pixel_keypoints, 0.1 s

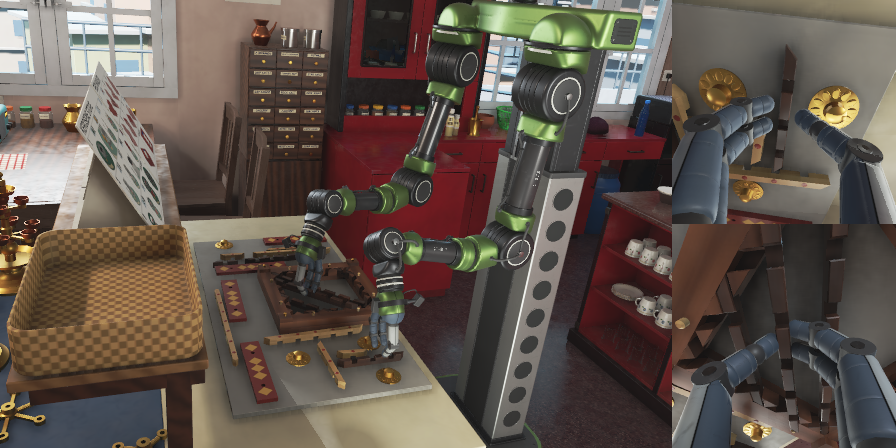R -78 174 1559, -7 93 37, 47 -29 83, 7, tips 0 -12 144, 12 12 146, -12 12 146. L 107 279 1338, -10 89 45, 31 46 -83, 19, tips 0 19 146, 12 -17 146, -12 -18 147. Base. Camera 808, 8 -92 -37

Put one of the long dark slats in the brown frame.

R473537502469600504472596500t500514494i500486494m500485493 L553615500548687502543673498t500500500i500500500m500500500 B500500500
